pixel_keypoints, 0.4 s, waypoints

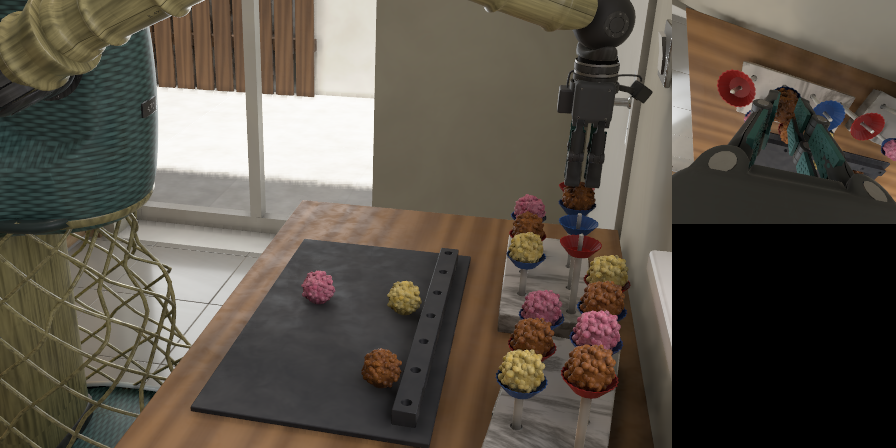R 380 -81 1267, 0 91 41, -23 39 -89, 23. Base. Camera 627, 0 -92 -40

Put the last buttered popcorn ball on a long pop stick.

R731294483722403484722417483
